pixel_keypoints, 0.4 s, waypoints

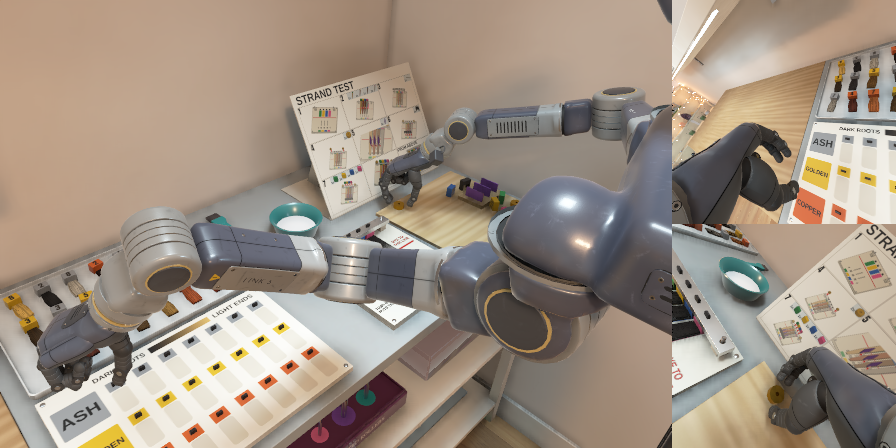R 155 -60 1277, -4 83 55, -93 -23 29, 36, tips 15 21 125, 24 72 126, 6 72 126, -10 40 66, -22 39 59. L -291 185 641, -3 83 56, 100 4 0, 34, tips 15 -23 124, 24 -71 125, 6 -71 125, -10 -40 66, -22 -39 60. Base. Camera 692, 3 -83 -56

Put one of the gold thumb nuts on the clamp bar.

R567402505569470506554465503t500506500i500489500m500491500r500500500l500500500 L238616500287726500239723500t500500500i500500500m500500500r500500500l501500500 B500500500
